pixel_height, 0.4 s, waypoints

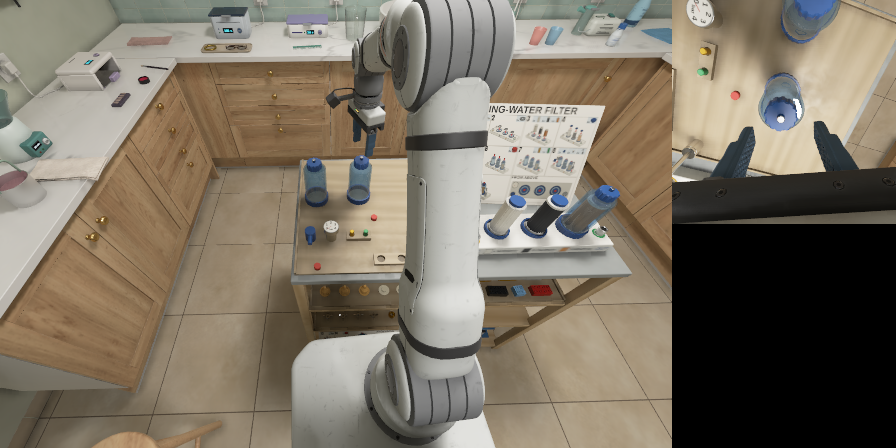R 74 489 648, 0 100 0, -41 0 91, 61. Base. Camera 702, 0 80 61, 100 0 0

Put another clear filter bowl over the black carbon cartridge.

R360160159 B500500500
